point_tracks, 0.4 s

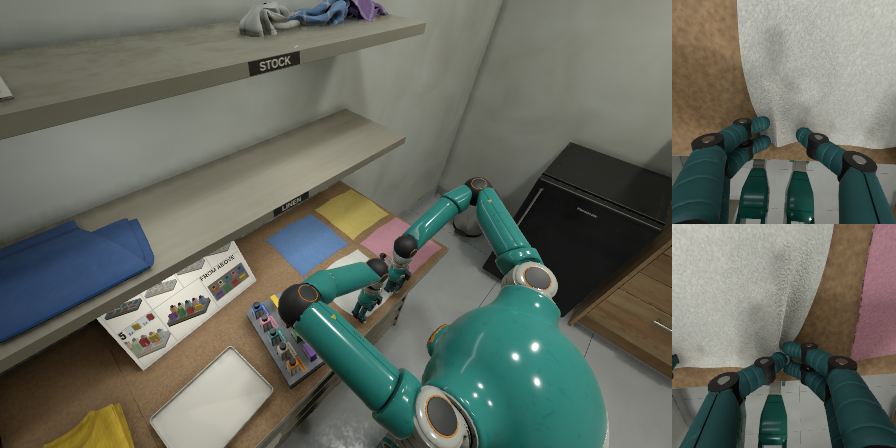R 210 236 1107, -3 70 71, 71 -49 51, 0, tips 0 -5 142, 12 7 145, -12 6 144. L 103 302 1030, -5 71 70, 71 -47 53, 27, tips 0 22 145, 12 -23 146, -12 -22 146. Base. Camera 949, 5 -71 -70
0: (397.9, 267.5, 1.021)
1: (390.4, 288.6, 1.102)
2: (393.7, 285.4, 1.112)
3: (0.000, -0.005, 0.142)
4: (0.012, 0.007, 0.145)
5: (-0.012, 0.006, 0.144)
10: (369.8, 291.6, 0.947)
11: (369.6, 306.7, 1.043)
12: (360.6, 315.3, 1.018)
13: (0.000, 0.022, 0.145)
14: (0.012, -0.023, 0.146)
15: (-0.012, -0.022, 0.146)
base: (0.000, 0.000, 0.000)

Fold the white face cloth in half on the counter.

0: (397.8, 267.6, 1.022)
1: (390.3, 288.7, 1.102)
2: (393.6, 285.5, 1.112)
3: (0.000, 0.012, 0.132)
4: (0.012, -0.009, 0.137)
5: (-0.012, -0.008, 0.138)
10: (370.3, 291.4, 0.950)
11: (369.5, 307.2, 1.044)
12: (361.8, 314.5, 1.023)
13: (0.000, 0.019, 0.144)
14: (0.012, -0.019, 0.145)
15: (-0.012, -0.019, 0.146)
